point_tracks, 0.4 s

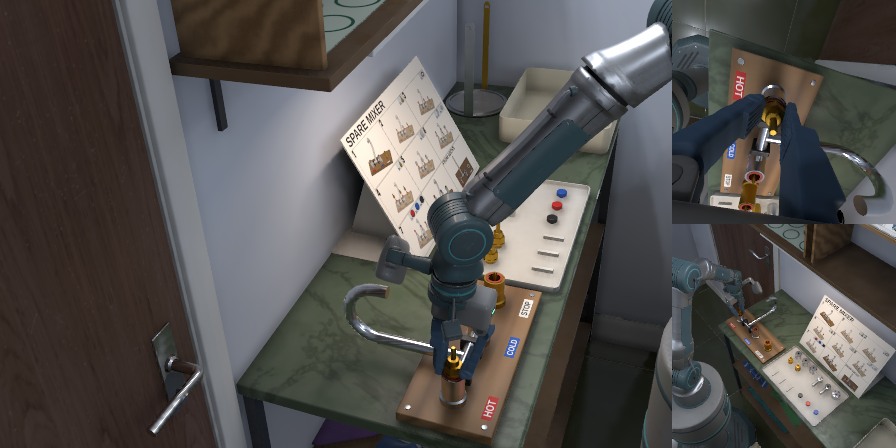R 164 209 1182, 0 82 57, -91 -23 33, 25. Base. Camera 924, -8 -83 -55
0: (450.5, 301.2, 1.113)
1: (458.1, 366.5, 1.174)
2: (429.7, 357.8, 1.189)
base: (0.000, 0.000, 0.000)

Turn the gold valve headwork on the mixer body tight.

0: (450.3, 300.3, 1.115)
1: (450.7, 363.3, 1.180)
2: (442.3, 355.2, 1.194)
